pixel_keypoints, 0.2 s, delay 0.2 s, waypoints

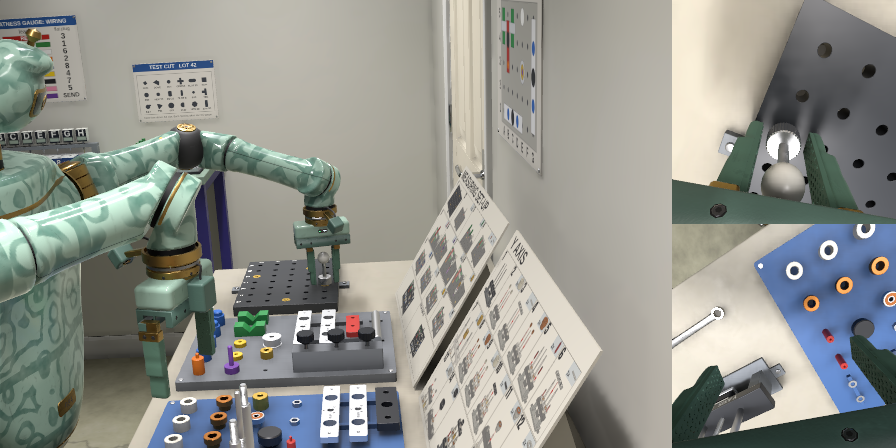R -185 173 1030, 5 96 27, 30 -28 91, 110. L -24 110 1756, 6 96 27, -99 10 -14, 37. Base. Camera 599, -6 -96 -27

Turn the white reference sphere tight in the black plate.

R338570500 L484495500474580500501575500
